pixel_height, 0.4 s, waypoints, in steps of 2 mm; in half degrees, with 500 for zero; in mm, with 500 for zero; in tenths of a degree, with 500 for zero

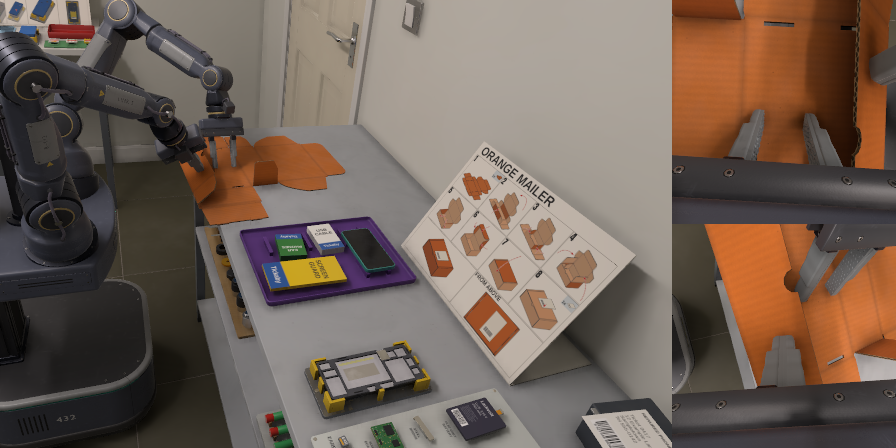R -274 654 1213, 32 82 47, 87 -45 19, 0. L -221 681 1295, 17 90 -39, -92 1 -38, 39. Base. Camera 1479, 7 54 84, 99 -12 0

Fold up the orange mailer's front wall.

R198167410499501501501 L223164396501501501501
